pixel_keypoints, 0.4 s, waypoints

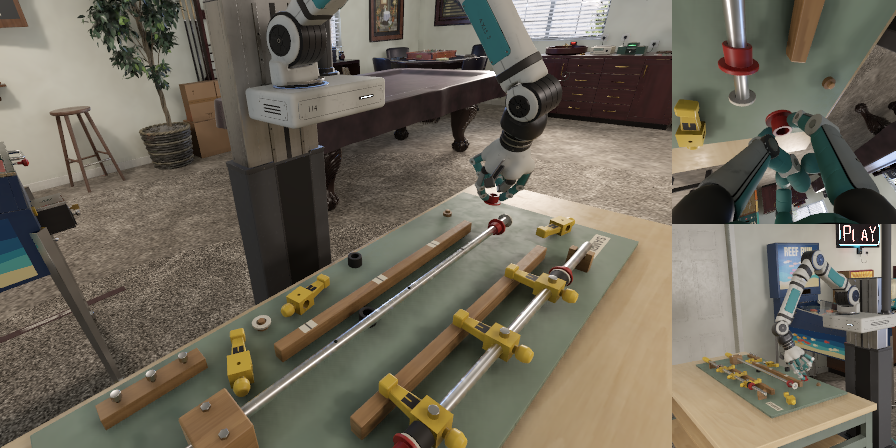R 368 -73 848, 7 60 80, 4 -80 60, 39, tips 0 28 99, 18 -5 150, 16 22 108, -16 22 108, -18 -6 151. Base. Camera 452, -6 -88 -47

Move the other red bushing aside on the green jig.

R659395590651460582652438571t500500501i491501496m500500500r500500500l508501497 B500500500
